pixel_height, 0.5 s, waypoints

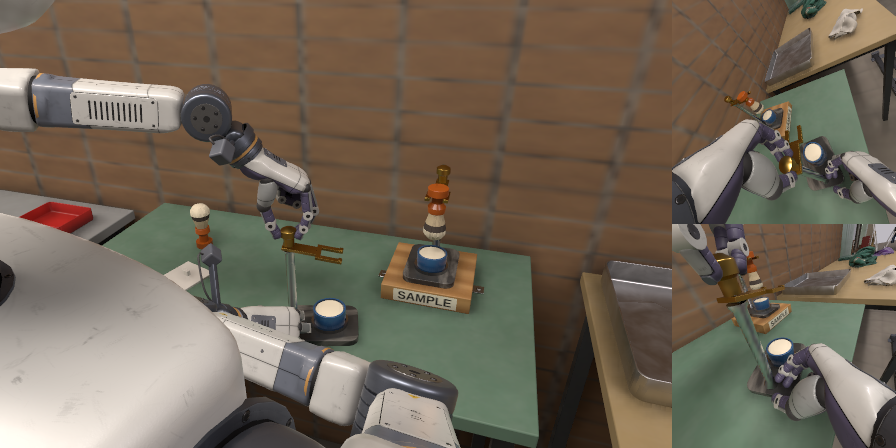R -95 553 675, 4 69 72, 100 -1 -4, 14, tips 15 32 125, 24 61 125, 6 62 125, -10 40 66, -21 39 59. L -80 382 703, 0 100 0, -98 0 -19, 19, tips 16 -29 124, 24 -62 126, 6 -63 125, -10 -43 56, -22 -42 51. Base. Camera 584, 0 47 88, 100 1 0

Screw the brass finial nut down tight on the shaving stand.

R283330015497500502503t500501499i500500500m497506504r500500500l500500501 L288229200500593500486t500488497i499506498m500506498r500501500l500500500 B500501500
